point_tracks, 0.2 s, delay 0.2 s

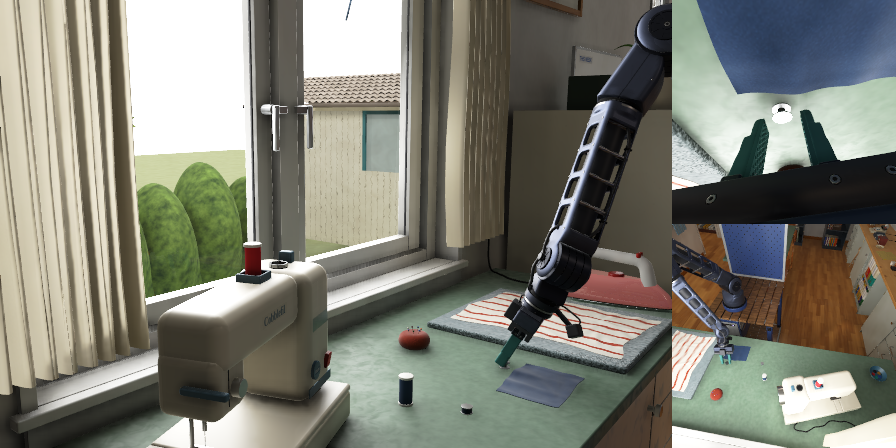R 344 268 1315, -41 84 36, -46 15 -87, 36. Camera 513, 0 -99 -17
0: (534.6, 308.3, 1.272)
1: (507.0, 350.4, 1.340)
2: (500.6, 359.5, 1.291)

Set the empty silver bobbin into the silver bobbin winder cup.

0: (534.3, 309.1, 1.272)
1: (504.8, 354.0, 1.325)
2: (502.5, 357.2, 1.307)
